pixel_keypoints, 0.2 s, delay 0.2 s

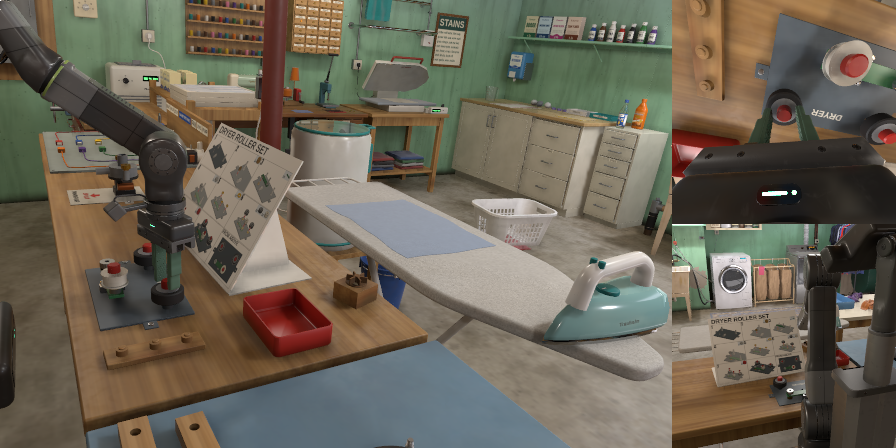R -306 98 945, -8 94 34, -75 -28 60, 33. Base. Camera 501, 9 -94 -34

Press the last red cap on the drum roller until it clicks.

R330485500335581510328576490 B500500500
